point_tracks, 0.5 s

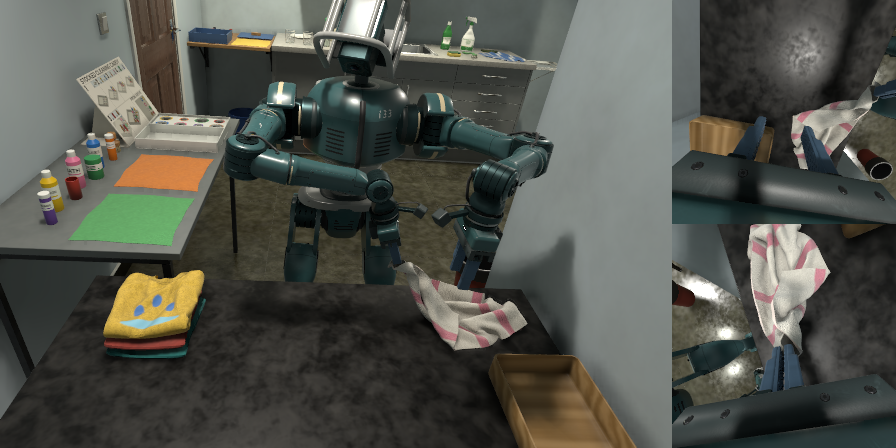R 151 84 1101, 27 81 52, -5 55 -83, 4. L 248 100 880, -15 85 51, -2 -52 85, 50. Base. Camera 1540, 8 -85 -52
0: (385.4, 217.2, 1.039)
1: (395.1, 253.6, 1.111)
2: (395.7, 259.5, 1.091)
10: (478.3, 222.3, 0.819)
11: (454.7, 262.7, 0.910)
12: (463.8, 284.4, 0.850)
base: (0.000, 0.000, 0.000)

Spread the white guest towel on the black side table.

0: (385.1, 217.1, 1.039)
1: (395.0, 254.0, 1.109)
2: (395.5, 258.9, 1.093)
10: (478.0, 222.1, 0.819)
11: (454.4, 262.5, 0.910)
12: (463.6, 284.2, 0.851)
base: (-0.001, -0.069, -0.002)
